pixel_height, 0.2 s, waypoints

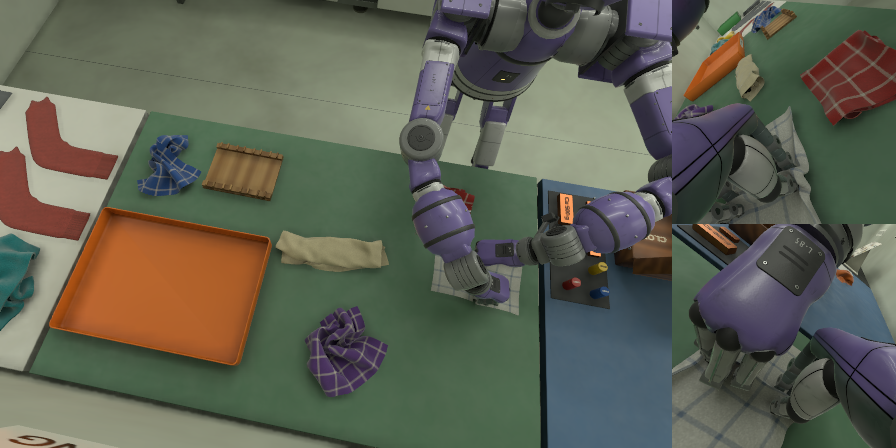R 386 948 207, -1 100 1, 99 1 -13, 1, tips 15 36 125, 21 52 126, 3 50 125, -13 47 122. L 397 949 290, -1 100 -1, 99 1 -14, 1, tips 14 -34 125, 22 -49 125, 4 -51 125, -13 -48 122. Base. Camera 971, 2 93 38, 100 -2 0

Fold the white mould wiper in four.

R481289035500500500499t500512496i499491497m500497499r500500500 L481257034500500500499t502489497i499505498m500502499r500502499 B500500500
